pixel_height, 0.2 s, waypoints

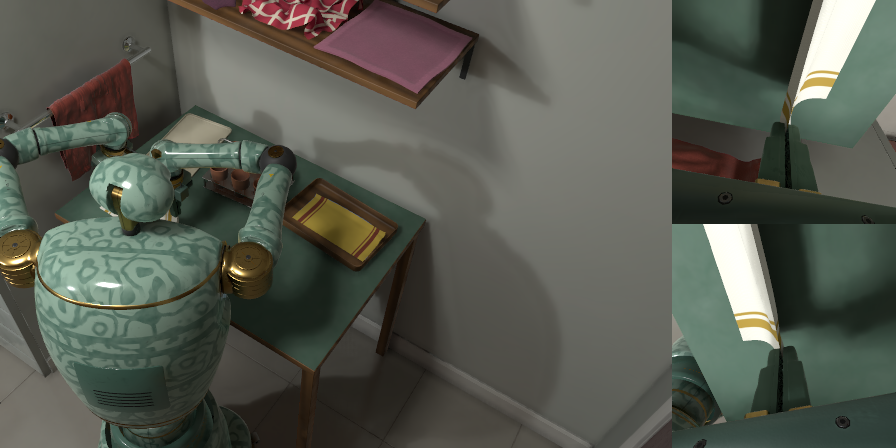R -339 1357 1213, 0 100 0, 53 0 85, 2. L -546 1355 1340, -26 96 14, -52 -2 -85, 2. Base. Camera 1455, 6 75 66, 100 -8 0

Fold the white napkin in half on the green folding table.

R182211072501500500498 L117175074501500500498 B500500500
